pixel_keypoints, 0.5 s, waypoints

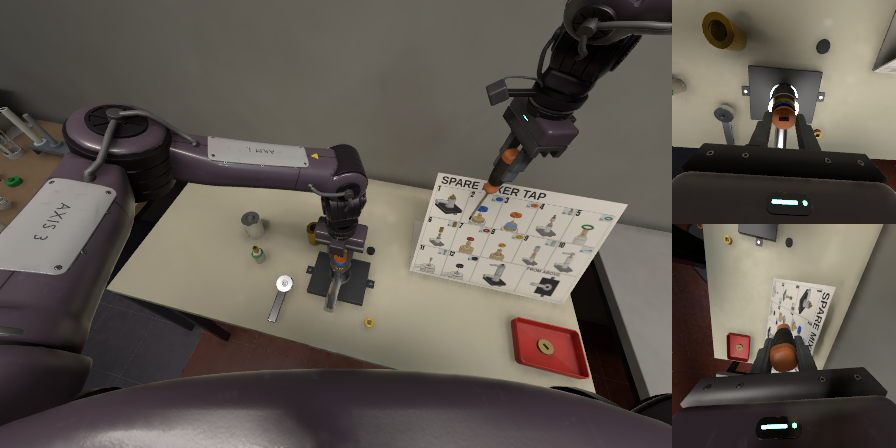R 321 -106 501, 0 57 82, -2 -82 57, 29. L 12 79 669, 0 58 82, 97 20 -15, 33. Base. Head 0 55. Camera 735, 0 -57 -82

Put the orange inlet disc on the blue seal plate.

R708328499669421516665409483 L504509514507548515500546508 B500500500
